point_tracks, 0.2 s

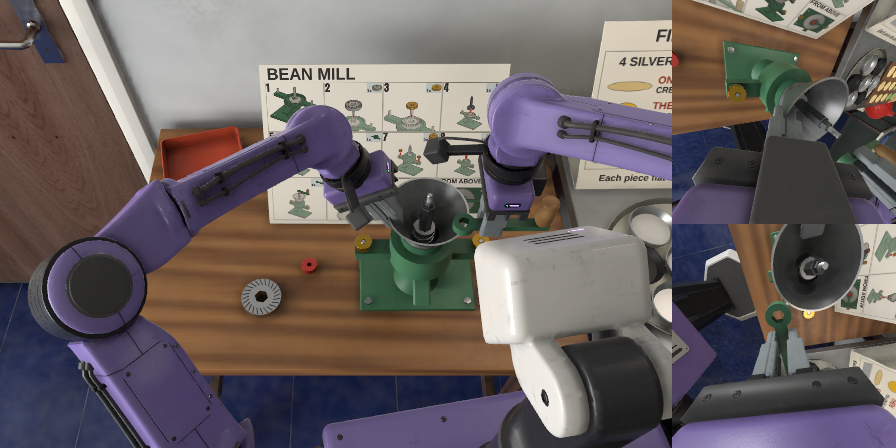R 210 -4 826, 3 54 84, 1 -84 54, 15. L 85 -14 921, 52 46 72, 85 -27 -44, 5. Base. Camera 979, -3 -54 -84
0: (508.0, 165.3, 0.725)
1: (491.1, 231.1, 0.816)
2: (487.8, 209.6, 0.835)
10: (351.4, 172.3, 0.835)
11: (398.4, 211.4, 0.916)
12: (383.7, 216.0, 0.927)
base: (0.000, 0.000, 0.000)

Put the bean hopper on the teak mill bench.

0: (508.8, 159.5, 0.719)
1: (493.1, 235.8, 0.803)
2: (487.2, 196.2, 0.837)
10: (351.5, 172.3, 0.835)
11: (396.9, 211.8, 0.917)
12: (385.1, 215.5, 0.926)
